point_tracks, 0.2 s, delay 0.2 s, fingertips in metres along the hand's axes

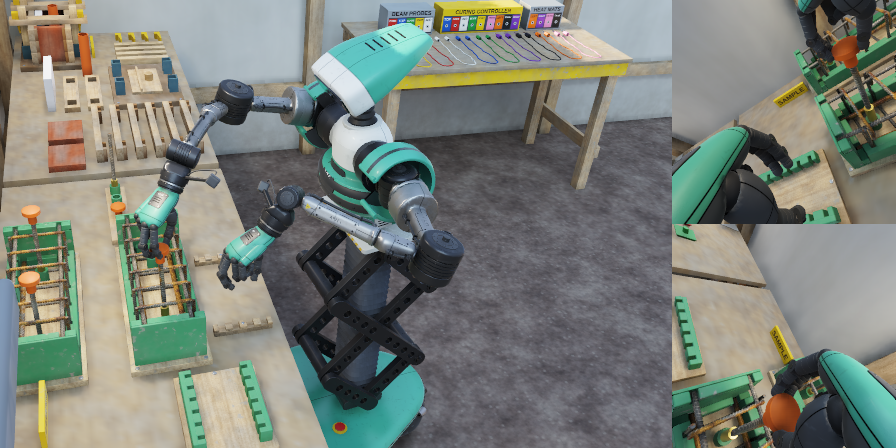R -397 56 1686, -6 84 54, -53 43 -73, 31, tips 5 23 123, 27 66 125, 9 74 125, -10 43 56, -20 38 54. L -207 120 1625, -7 83 55, 88 -21 43, 41, tips 15 -19 125, 24 -74 125, 6 -74 126, -9 -40 65, -21 -39 60. Base. Camera 1284, 7 -83 -55
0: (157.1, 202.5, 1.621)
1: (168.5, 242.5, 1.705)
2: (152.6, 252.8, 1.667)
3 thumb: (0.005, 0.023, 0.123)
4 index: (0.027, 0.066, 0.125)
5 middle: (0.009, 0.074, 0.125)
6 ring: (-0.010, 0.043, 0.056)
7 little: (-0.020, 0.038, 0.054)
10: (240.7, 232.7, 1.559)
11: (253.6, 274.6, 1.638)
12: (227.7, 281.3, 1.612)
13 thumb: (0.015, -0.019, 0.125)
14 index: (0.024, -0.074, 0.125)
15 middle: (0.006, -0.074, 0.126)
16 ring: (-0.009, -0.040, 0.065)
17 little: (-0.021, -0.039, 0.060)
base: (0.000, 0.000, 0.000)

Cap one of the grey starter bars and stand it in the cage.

0: (157.9, 206.2, 1.627)
1: (166.9, 247.3, 1.705)
2: (155.6, 254.7, 1.678)
3 thumb: (0.021, 0.074, 0.096)
4 index: (0.020, 0.041, 0.115)
5 middle: (0.005, 0.044, 0.113)
7 little: (-0.020, 0.038, 0.055)
10: (240.9, 232.5, 1.559)
11: (253.6, 274.5, 1.638)
12: (227.9, 281.1, 1.612)
14 index: (0.023, -0.074, 0.125)
16 ring: (-0.009, -0.040, 0.066)
17 little: (-0.021, -0.039, 0.059)
